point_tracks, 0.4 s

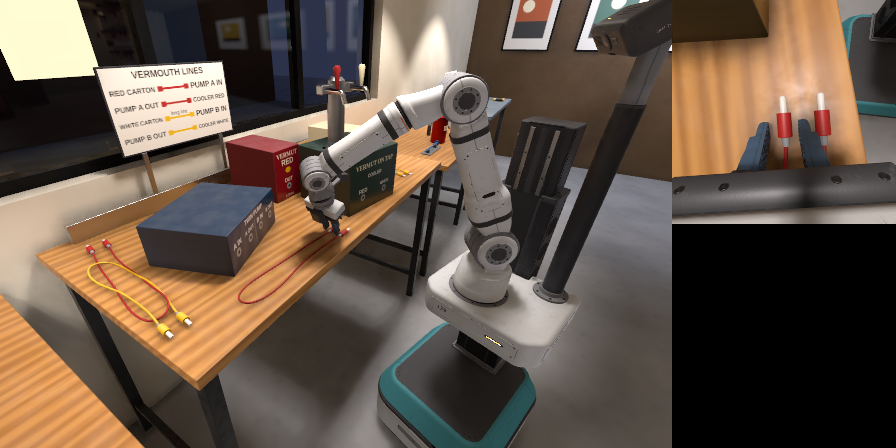R -15 11 978, 17 61 77, 79 38 -48, 30. Base. Camera 507, 0 -87 -49
0: (322.3, 200.3, 0.885)
1: (323.9, 223.3, 0.990)
2: (336.8, 229.7, 0.966)
base: (0.000, 0.000, 0.000)

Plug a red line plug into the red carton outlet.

0: (322.4, 200.4, 0.886)
1: (327.7, 225.3, 0.983)
2: (332.9, 227.9, 0.974)
